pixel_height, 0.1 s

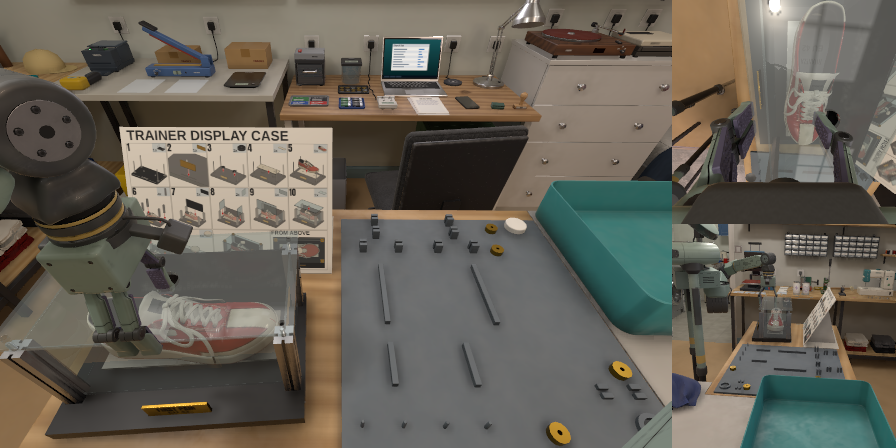R -229 343 222, 0 100 0, -6 0 100, 74. Base. Head -29 41. Camera 535, 0 66 75, 100 0 0

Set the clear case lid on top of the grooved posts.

R151312193501500500490 B500500500
